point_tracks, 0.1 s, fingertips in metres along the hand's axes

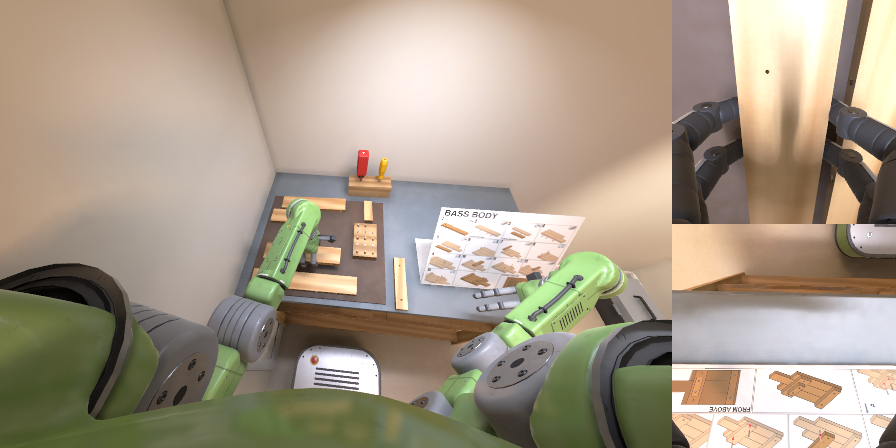R 520 242 666, 0 55 83, -100 -4 3, 126, tips 18 -101 127, 18 102 129, -18 102 129, -18 -103 129. L -89 111 825, 0 55 84, -9 83 -54, 56, tips 19 36 146, 18 -36 146, -18 -36 146, -18 36 146. Base. Camera 809, 0 -55 -83
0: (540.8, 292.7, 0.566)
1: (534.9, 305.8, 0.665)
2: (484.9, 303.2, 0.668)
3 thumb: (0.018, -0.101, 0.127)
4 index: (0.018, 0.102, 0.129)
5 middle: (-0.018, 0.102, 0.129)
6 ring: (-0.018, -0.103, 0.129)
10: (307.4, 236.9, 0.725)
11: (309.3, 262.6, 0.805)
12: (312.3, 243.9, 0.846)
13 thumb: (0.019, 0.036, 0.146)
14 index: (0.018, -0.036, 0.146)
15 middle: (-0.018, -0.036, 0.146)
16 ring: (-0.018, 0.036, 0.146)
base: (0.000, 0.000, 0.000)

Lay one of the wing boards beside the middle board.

0: (540.6, 292.3, 0.567)
1: (534.7, 305.5, 0.666)
2: (484.7, 302.9, 0.669)
6 ring: (-0.018, -0.103, 0.128)
10: (307.4, 238.8, 0.733)
11: (309.5, 262.4, 0.816)
12: (311.9, 247.4, 0.850)
13 thumb: (0.019, 0.002, 0.134)
14 index: (0.018, 0.011, 0.126)
15 middle: (-0.018, 0.011, 0.126)
16 ring: (-0.018, -0.010, 0.127)
